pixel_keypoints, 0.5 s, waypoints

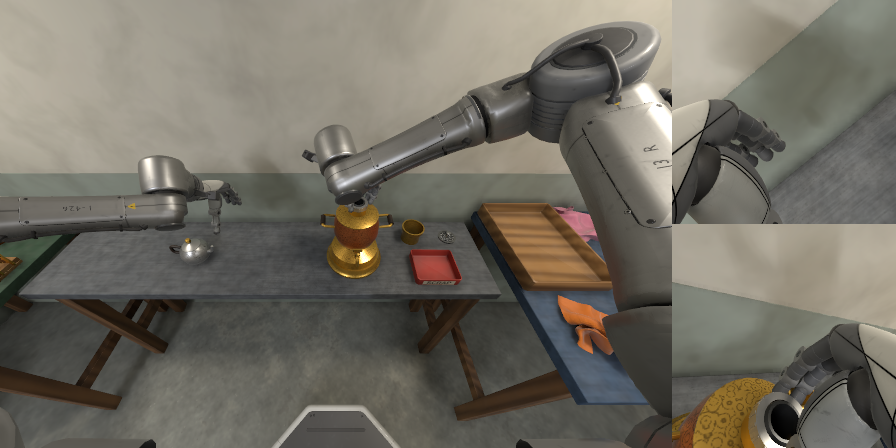R 60 -63 660, 0 70 72, 66 -54 52, 46, tips 14 20 134, 25 81 135, 7 83 135, -11 77 131. L -318 -27 693, 0 69 72, -10 72 -69, 104, tips 9 10 133, 25 -112 134, 7 -113 136, -11 -113 131. Base. Head 0 46. Camera 684, 0 -69 -72

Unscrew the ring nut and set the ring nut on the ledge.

R524410499525475500517459497t502525494i499484497m500490498r500500500 L377435501383508501400465501t500500500i500500501m500500500r500501500 B500500500
